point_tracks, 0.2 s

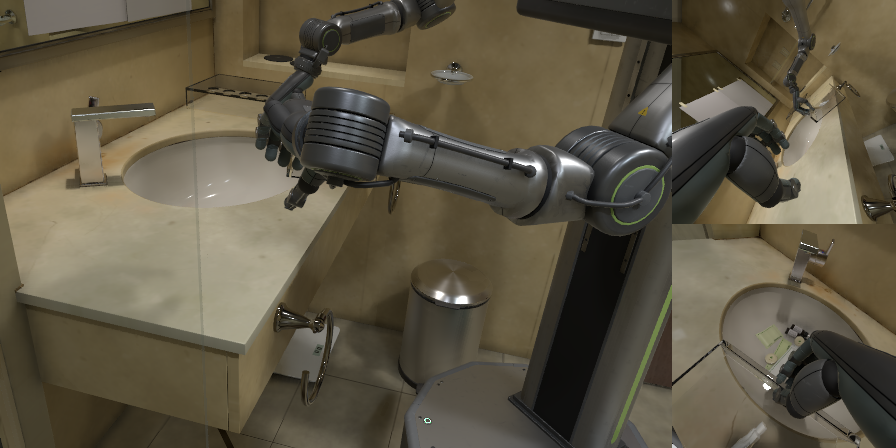R -96 -181 1324, 21 95 24, -97 23 -5, 5, tips 18 43 147, 24 67 149, 4 65 149, -15 62 144, -32 64 130. L -57 -60 774, -37 52 77, 1 83 -56, 50, tips 18 -22 148, 25 -89 149, 5 -90 149, -15 -90 145, -33 -92 130. Camera 1294, 7 -89 -45
0: (280.5, 91.0, 1.295)
1: (298.3, 142.4, 1.325)
2: (287.4, 144.9, 1.324)
3: (0.018, 0.043, 0.147)
4: (0.024, 0.067, 0.149)
5: (0.004, 0.065, 0.149)
6: (-0.015, 0.062, 0.144)
7: (-0.032, 0.064, 0.130)
10: (324.7, 119.0, 0.682)
11: (291.8, 199.3, 0.754)
12: (293.4, 158.3, 0.793)
13: (0.018, -0.022, 0.148)
14: (0.025, -0.089, 0.149)
15: (0.005, -0.090, 0.149)
16: (-0.015, -0.090, 0.145)
17: (-0.033, -0.092, 0.130)

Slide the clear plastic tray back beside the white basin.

0: (282.5, 96.8, 1.316)
1: (298.8, 147.6, 1.343)
2: (290.4, 149.5, 1.344)
3: (0.022, 0.074, 0.134)
4: (0.023, 0.049, 0.142)
5: (0.005, 0.055, 0.144)
6: (-0.014, 0.061, 0.144)
16: (-0.015, -0.089, 0.145)
